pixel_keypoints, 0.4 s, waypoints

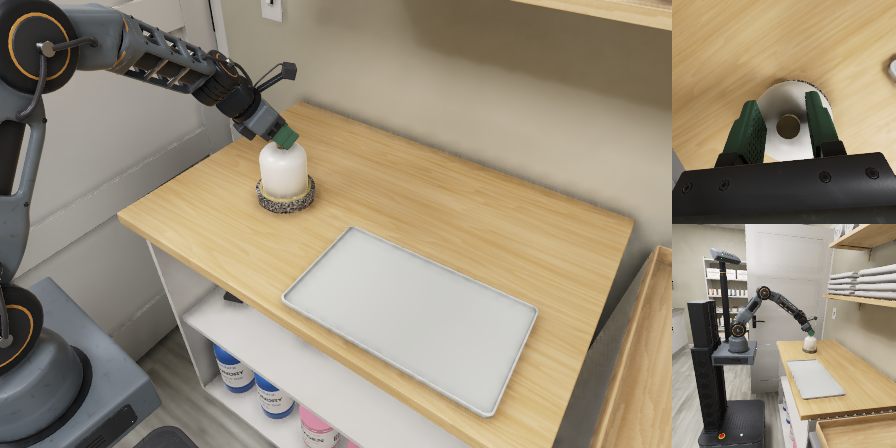R -105 -181 938, 56 35 75, 51 57 -65, 40. Camera 648, 0 -74 -67

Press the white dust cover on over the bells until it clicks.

R404310494436344508457376480
